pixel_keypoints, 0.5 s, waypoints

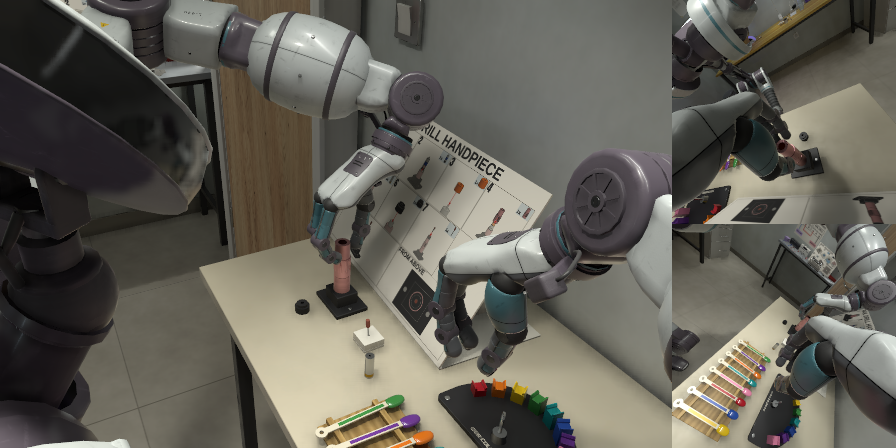R 149 133 628, 0 86 51, -55 -42 72, 17, tips 21 39 153, 34 77 155, 9 77 154. L 12 34 949, -2 86 52, 76 -32 57, 33, tips 21 -31 153, 33 -84 154, 9 -84 154. Camera 628, 1 -86 -51

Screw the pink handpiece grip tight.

R651544500650700497623667502t500500500i500501500m500500500 L508431502500519505510542495t500500500i500500500m500501500
